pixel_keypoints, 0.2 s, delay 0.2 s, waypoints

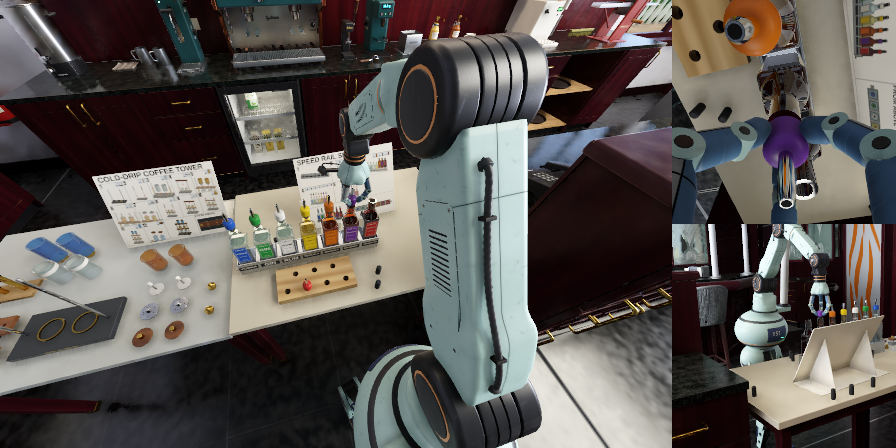R 50 -81 742, 0 64 77, 49 -67 56, 24, tips 0 -18 145, 17 11 146, -18 11 145. Base. Camera 1552, 0 -63 -77

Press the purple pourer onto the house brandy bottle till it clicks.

R516429537512475538515467526t500524486i469482478m529483479 B499501500
